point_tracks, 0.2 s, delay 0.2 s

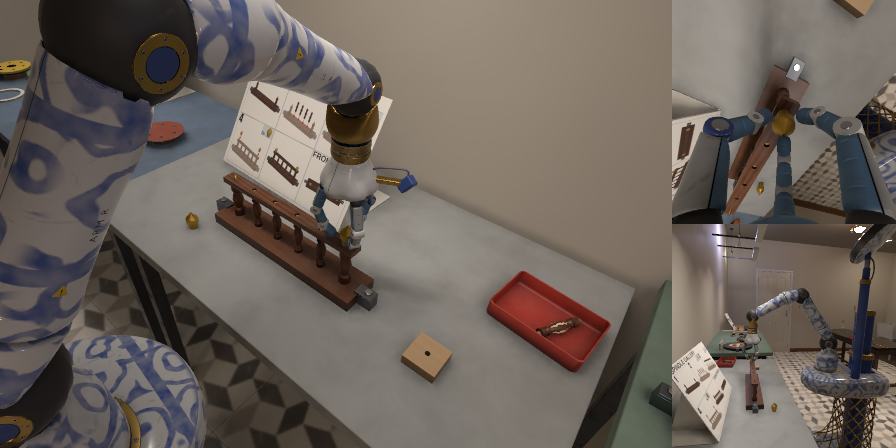R 18 13 724, -2 78 63, -70 44 -57, 33, tips 0 -24 147, 22 12 146, -22 12 147. Base. Camera 616, 3 -77 -64
0: (348.6, 170.8, 0.648)
1: (356.0, 224.0, 0.739)
2: (334.5, 238.1, 0.709)
3: (0.000, -0.024, 0.147)
4: (0.022, 0.012, 0.146)
5: (-0.022, 0.012, 0.147)
base: (0.000, 0.000, 0.000)

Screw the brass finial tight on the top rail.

0: (349.5, 171.4, 0.648)
1: (352.2, 224.6, 0.738)
2: (340.2, 237.9, 0.710)
3: (0.000, -0.018, 0.147)
4: (0.016, 0.009, 0.146)
5: (-0.015, 0.009, 0.147)
